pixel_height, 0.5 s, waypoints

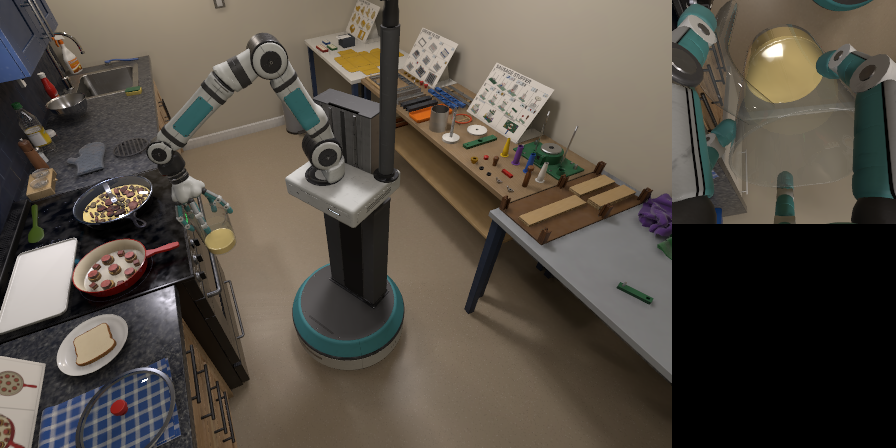R -487 794 881, 24 96 -13, 83 -27 -49, 157, tips 0 -83 149, 48 -14 150, 50 71 147, -51 73 146, -49 -14 150. Base. Camera 1125, -5 70 72, 100 7 0

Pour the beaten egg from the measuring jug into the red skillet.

R204216332500500500485t500530504i490501499m488480505r512480506l512502499 B541430420
